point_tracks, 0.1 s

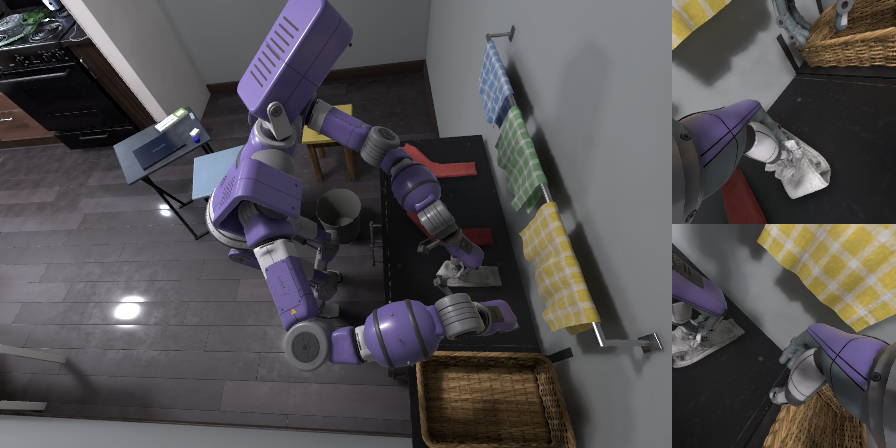R 355 234 761, 16 52 84, 97 -26 -2, 42, tips 15 18 124, 21 75 125, 4 75 125, -13 76 121. L 361 134 919, 14 52 84, -86 -36 37, 0, tips 16 -42 125, 22 -54 127, 2 -48 125, -13 -47 121. Base. Camera 1750, -15 -52 -84
0: (496.9, 305.5, 0.660)
1: (470.6, 323.7, 0.762)
2: (495.9, 317.2, 0.761)
3: (0.015, 0.018, 0.124)
4: (0.021, 0.075, 0.125)
5: (0.004, 0.075, 0.125)
6: (-0.013, 0.076, 0.121)
10: (468.7, 251.0, 0.818)
11: (456.5, 268.0, 0.923)
12: (463.4, 270.9, 0.916)
13: (0.016, -0.042, 0.125)
14: (0.022, -0.054, 0.127)
15: (0.002, -0.048, 0.125)
16: (-0.013, -0.047, 0.121)
base: (0.000, 0.000, 0.000)

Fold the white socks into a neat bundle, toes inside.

0: (496.9, 305.6, 0.660)
1: (470.7, 323.7, 0.762)
2: (495.8, 317.3, 0.761)
10: (471.0, 254.7, 0.825)
11: (458.6, 271.2, 0.930)
12: (465.6, 273.8, 0.923)
13: (0.021, -0.084, 0.100)
14: (0.018, -0.024, 0.111)
15: (0.005, -0.037, 0.118)
